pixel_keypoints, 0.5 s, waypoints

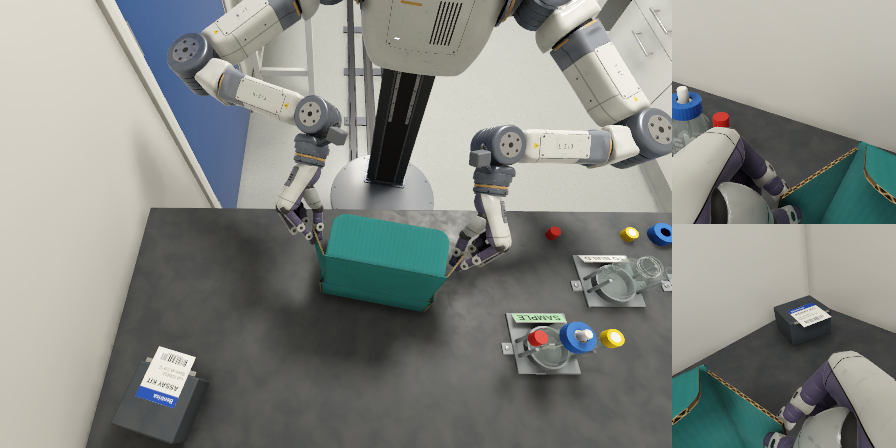R -44 24 714, 36 86 37, -84 47 -27, 0, tips 17 39 124, 17 51 125, 6 44 67, -10 40 59, -21 39 54. L 228 72 692, -57 70 43, -59 -72 38, 0, tips 16 -42 124, 16 -54 126, 7 -44 64, -10 -40 58, -21 -40 53. Base. Camera 1638, 1 -46 -89

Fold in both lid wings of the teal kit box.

R487425584504511544492515546t501526487i506472485m500501496r500501498l500501498 L630461599593536554602544556t503473487i507531484m500499499r499499499l500499498 B500500500
